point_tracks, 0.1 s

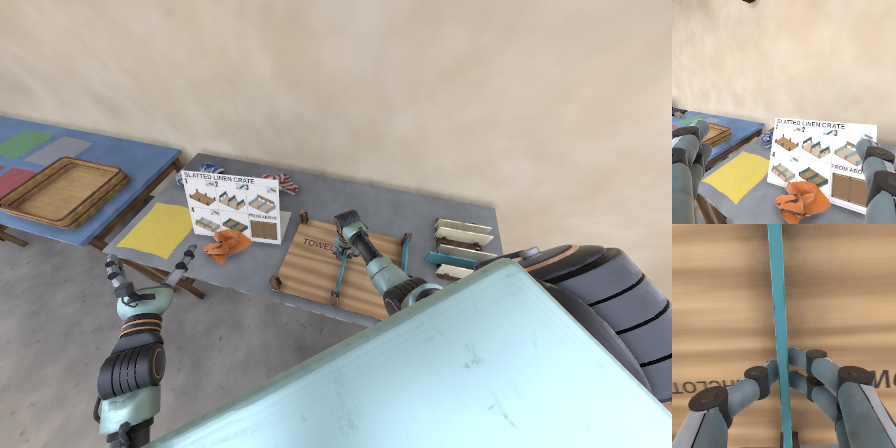R 38 130 911, 0 58 82, -97 -21 15, 2, tips 0 -10 145, 12 9 146, -12 9 146. L -420 75 520, -32 -75 58, 94 -16 32, 126, tips 0 75 145, 12 -74 147, -12 -74 147. Base. Head -25 55. Camera 903, 0 -57 -82
0: (345.3, 239.6, 0.813)
1: (346.8, 255.5, 0.909)
2: (341.7, 254.3, 0.913)
3: (0.000, -0.010, 0.145)
4: (0.012, 0.009, 0.146)
5: (-0.012, 0.009, 0.146)
10: (145.0, 305.0, 0.450)
11: (189.7, 249.2, 0.543)
12: (114.5, 262.1, 0.497)
13: (0.000, 0.075, 0.145)
14: (0.012, -0.074, 0.147)
15: (-0.012, -0.074, 0.147)
base: (0.000, 0.000, 0.000)
head: (-0.437, 0.958)

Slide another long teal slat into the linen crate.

0: (345.4, 240.7, 0.818)
1: (346.7, 256.3, 0.915)
2: (342.0, 255.2, 0.918)
3: (0.000, 0.016, 0.130)
4: (0.012, -0.015, 0.133)
5: (-0.012, -0.013, 0.135)
10: (145.0, 305.0, 0.450)
11: (189.7, 249.2, 0.543)
12: (114.5, 262.1, 0.496)
head: (-0.434, 0.958)
